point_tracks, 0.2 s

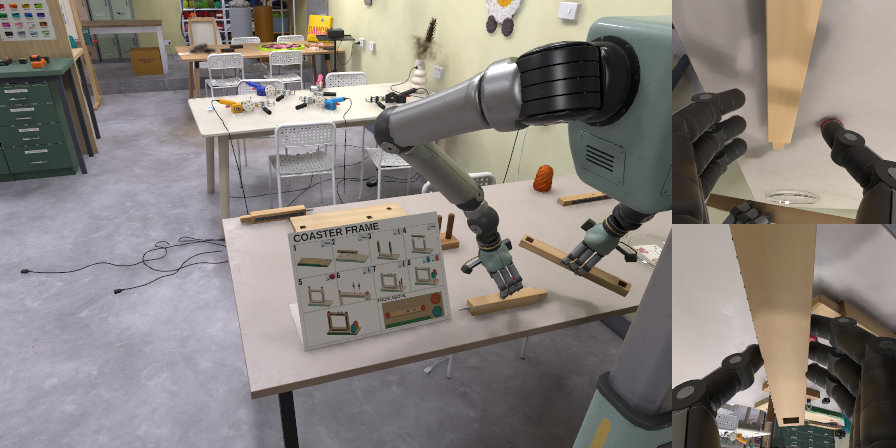R 674 104 1295, -29 62 73, -60 47 -64, 30, tips 0 -23 144, 23 25 146, 0 24 146, -23 24 146. L 461 162 1279, 40 74 55, -27 -48 84, 61, tips 0 41 145, 23 -39 146, 0 -39 146, -23 -39 146. Base. Camera 1594, 1 -87 -49
0: (604.0, 234.4, 1.207)
1: (575.8, 255.3, 1.311)
2: (571.0, 264.6, 1.279)
3: (0.000, -0.023, 0.144)
4: (0.023, 0.025, 0.146)
5: (0.000, 0.024, 0.146)
6: (-0.023, 0.024, 0.146)
10: (491.4, 250.7, 1.213)
11: (492.1, 272.6, 1.313)
12: (508.9, 289.6, 1.245)
13: (0.000, 0.041, 0.145)
14: (0.023, -0.039, 0.146)
15: (0.000, -0.039, 0.146)
16: (-0.023, -0.039, 0.146)
base: (0.000, 0.000, 0.000)

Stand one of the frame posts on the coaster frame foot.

0: (604.0, 234.3, 1.207)
1: (575.1, 256.5, 1.306)
2: (571.8, 263.1, 1.283)
3: (0.000, 0.000, 0.135)
4: (0.023, 0.012, 0.143)
5: (0.000, 0.011, 0.142)
6: (-0.023, 0.011, 0.142)
10: (492.5, 257.2, 1.225)
11: (493.6, 279.2, 1.323)
12: (509.1, 295.0, 1.260)
13: (0.000, 0.036, 0.144)
14: (0.023, -0.036, 0.146)
15: (0.000, -0.036, 0.146)
16: (-0.023, -0.036, 0.146)
